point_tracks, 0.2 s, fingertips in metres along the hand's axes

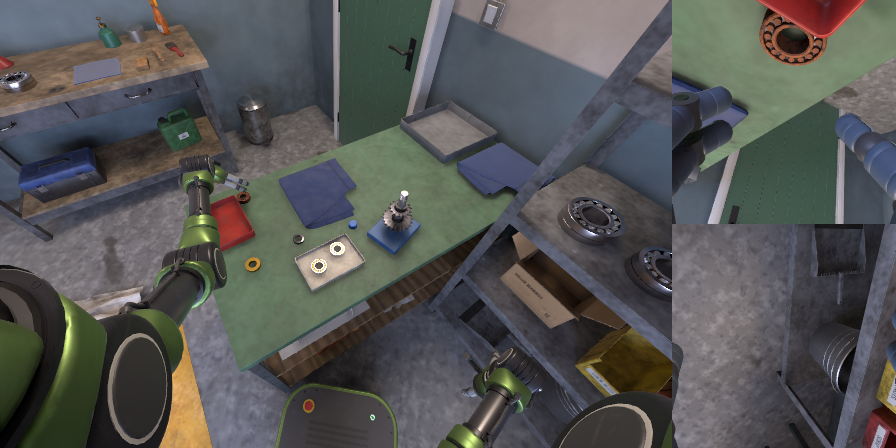R 432 445 814, 32 31 90, 69 -72 0, 126, tips 0 -75 146, 12 74 147, -12 74 147. L -366 -153 1017, 39 14 91, -83 -38 41, 65, tips 0 42 146, 12 -40 147, -12 -40 146. Base. Camera 1642, 0 -59 -81
0: (488.9, 382.2, 0.706)
1: (464.5, 391.6, 0.814)
2: (498.7, 355.8, 0.814)
3 thumb: (0.000, -0.075, 0.146)
4 index: (0.012, 0.074, 0.147)
5 middle: (-0.012, 0.074, 0.147)
10: (209.8, 171.4, 0.908)
11: (228.1, 178.0, 1.035)
12: (243.8, 185.3, 1.000)
13 thumb: (0.000, 0.042, 0.146)
14 index: (0.012, -0.040, 0.147)
15 middle: (-0.012, -0.040, 0.146)
base: (0.000, 0.000, 0.000)

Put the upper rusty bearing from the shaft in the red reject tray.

0: (488.9, 382.2, 0.706)
1: (464.4, 391.6, 0.814)
2: (498.6, 355.8, 0.814)
10: (213.7, 178.9, 0.926)
11: (229.8, 184.1, 1.054)
12: (246.4, 190.4, 1.022)
14 index: (0.012, -0.040, 0.146)
15 middle: (-0.012, -0.041, 0.146)
